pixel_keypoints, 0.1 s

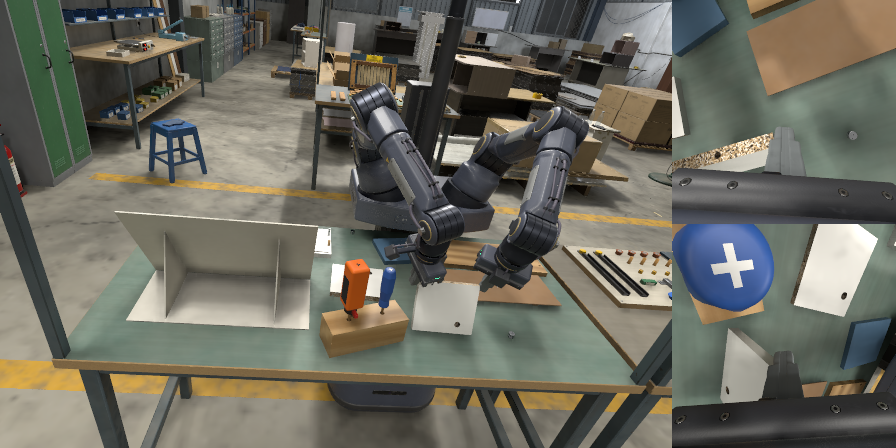R 190 134 934, -7 59 80, -28 -78 56, 0. L 361 151 943, -13 58 80, 89 43 -17, 0. Base. Camera 682, 11 -86 -49

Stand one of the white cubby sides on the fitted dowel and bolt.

R592540498582584498578574498 L669552497648592497640586497 B500500500
